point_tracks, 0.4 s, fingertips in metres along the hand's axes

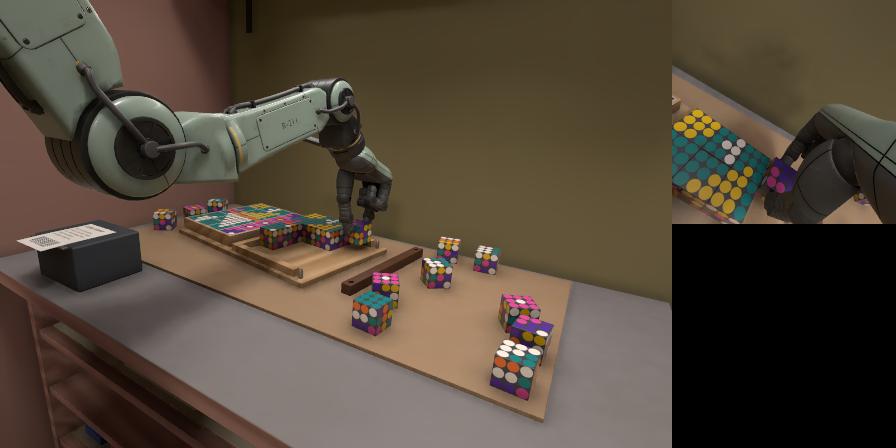R 45 -2 812, -4 96 28, 67 -18 72, 21, tips 19 28 148, 20 82 150, 8 54 76, -13 51 67. Base. Camera 296, 4 -96 -28
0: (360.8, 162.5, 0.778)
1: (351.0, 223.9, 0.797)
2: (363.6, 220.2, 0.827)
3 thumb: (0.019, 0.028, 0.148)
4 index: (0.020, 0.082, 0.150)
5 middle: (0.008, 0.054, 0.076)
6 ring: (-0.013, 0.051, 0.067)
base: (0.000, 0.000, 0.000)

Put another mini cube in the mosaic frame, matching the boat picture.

0: (360.4, 168.4, 0.785)
1: (350.5, 229.3, 0.803)
2: (363.5, 225.3, 0.833)
3 thumb: (0.019, 0.027, 0.148)
4 index: (0.020, 0.083, 0.150)
6 ring: (-0.013, 0.050, 0.068)
